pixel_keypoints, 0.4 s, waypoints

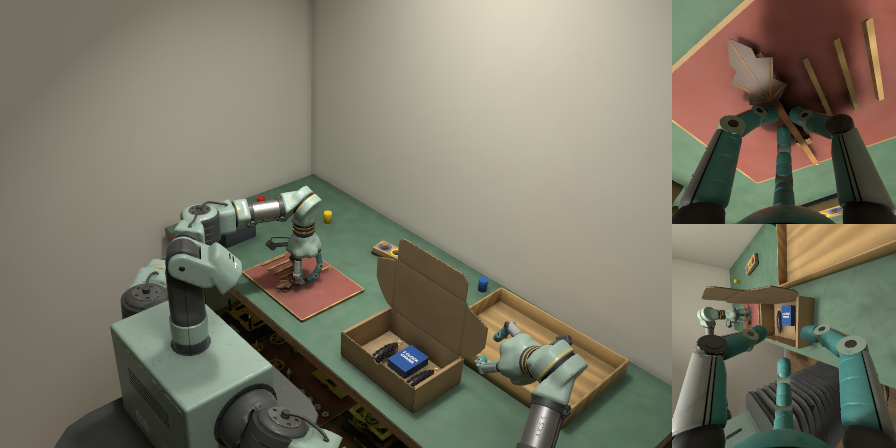R 322 259 1452, -22 7 97, -13 99 -10, 44, tips 0 -31 147, 26 15 147, -26 15 147. L -89 149 2027, -2 85 52, -63 -42 65, 16, tips 0 16 146, 13 -8 147, -14 -8 147. Base. Camera 2016, 2 -85 -52

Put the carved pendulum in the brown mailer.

R687702500661666500657718500i500500500m500500500 L467524500464575499470582501t500500500i497502499m508504500 B500500500
